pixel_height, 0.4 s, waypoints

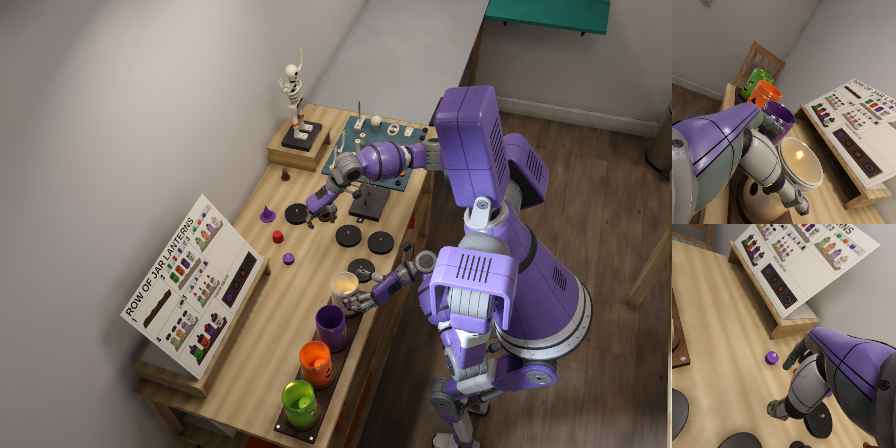R -123 1410 1179, 1 100 0, -96 1 -29, 33, tips 15 14 124, 15 80 126, 6 43 74, -10 40 66. L -28 1426 944, -87 36 33, 35 0 94, 96, tips 15 9 124, 21 -103 125, 3 -103 126, -13 -103 122. Base. Camera 1552, -4 77 64, 100 6 0

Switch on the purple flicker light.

R293243083500511501501t500500500i500500500m500500500r499500499 L353286126500500500499t500500500i501500500m500500500r500501500 B500500500
